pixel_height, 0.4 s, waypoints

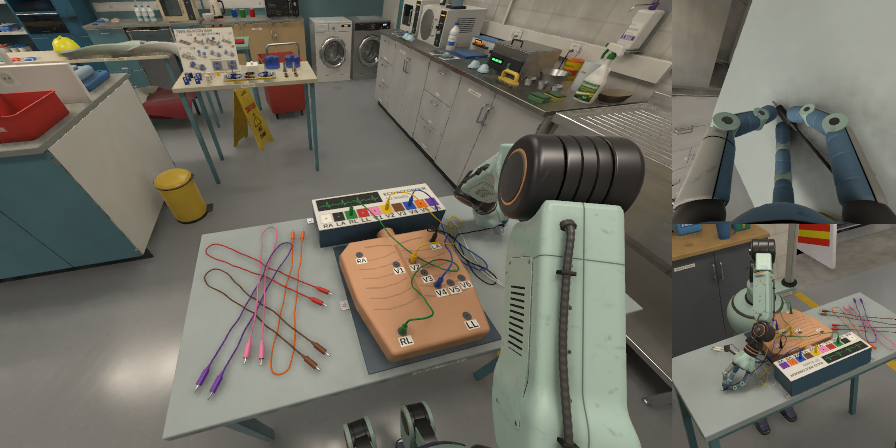R 517 570 553, 67 71 20, -68 70 -21, 12, tips 0 -18 146, 12 6 145, -11 4 145. Base. Head -13 46. Camera 587, 0 72 70, 100 0 0

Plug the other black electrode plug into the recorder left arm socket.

R499221026500500500488t500500501i495500498m506499498 B500500500 E500500
